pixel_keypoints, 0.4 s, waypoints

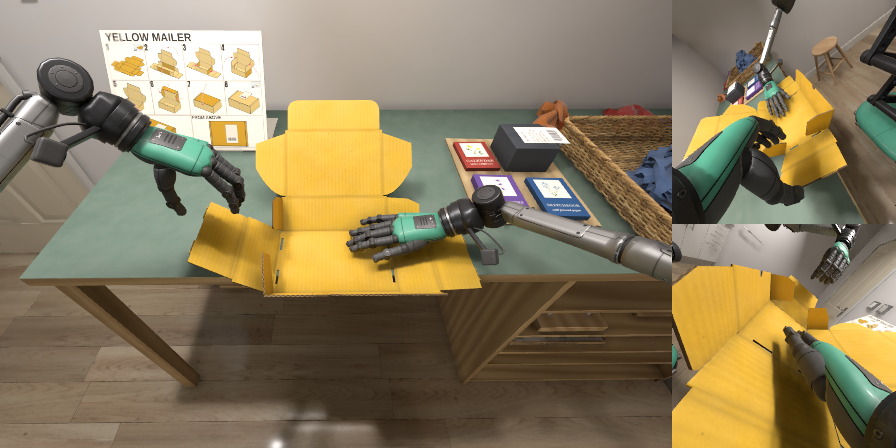R 116 77 647, -34 63 69, -94 -25 -23, 23, tips 56 104 74, 27 141 100, 5 142 113, -17 141 102, -40 123 85. L -213 -29 499, 5 68 73, -100 8 0, 75, tips 15 -2 124, 21 -92 125, 4 -92 125, -12 -93 122, -28 -94 108. Base. Head 0 41. Camera 1317, 0 -68 -73

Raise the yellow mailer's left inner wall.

R602485472581546476560539475t500500500i500502498m500502498r500505494l500500500 L397376519389473517448467515t500499500i500499500m500500500r500500500l500500500 B500500500
